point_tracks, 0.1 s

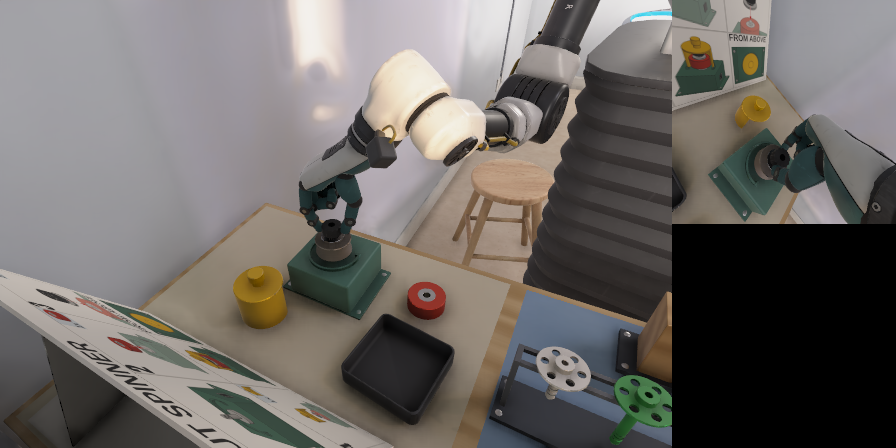R -6 2 599, 8 79 61, -98 -6 21, 12, tips 15 28 124, 15 66 125, 6 44 67, -9 40 60, -21 40 54. Base. Camera 486, -8 -79 -61
0: (322.8, 151.7, 0.525)
1: (341.5, 224.8, 0.595)
2: (320.5, 223.4, 0.602)
3: (0.015, 0.028, 0.124)
4: (0.015, 0.066, 0.125)
5: (0.006, 0.044, 0.067)
6: (-0.009, 0.040, 0.060)
7: (-0.021, 0.040, 0.054)
base: (0.000, 0.000, 0.000)

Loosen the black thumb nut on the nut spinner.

0: (322.3, 151.8, 0.525)
1: (336.6, 222.5, 0.600)
2: (323.7, 225.8, 0.597)
3: (0.017, 0.046, 0.119)
4: (0.018, 0.049, 0.120)
5: (0.006, 0.044, 0.065)
6: (-0.010, 0.040, 0.059)
7: (-0.021, 0.040, 0.052)
